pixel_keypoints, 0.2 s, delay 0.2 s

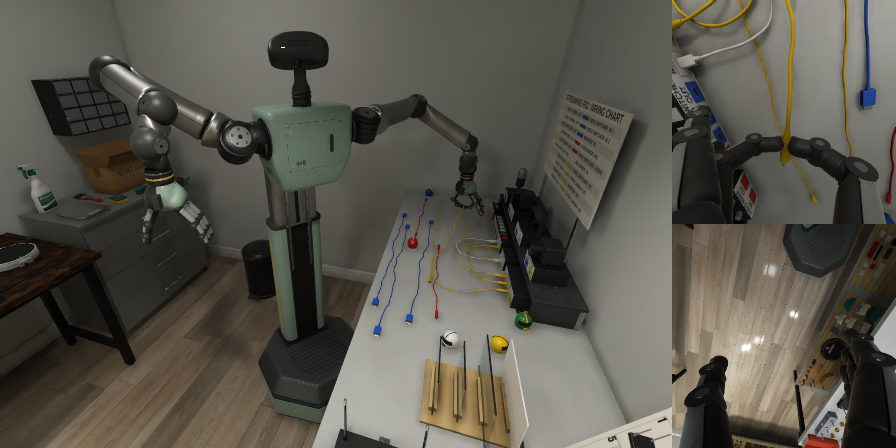R -401 32 810, 2 88 47, 100 -6 8, 126, tips 0 -75 145, 23 74 147, 0 74 147, -23 74 147. L 610 -73 1529, 8 90 43, -78 -21 59, 3, tips 0 13 127, 23 -85 142, 0 -7 129, -23 -78 145. Base. Camera 764, -2 -89 -46

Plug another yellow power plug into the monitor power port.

R329452500312520500371515500m500500500r500500500 L629419476629457467630457470t500481487i500500500m500530473r500500500 B500500500
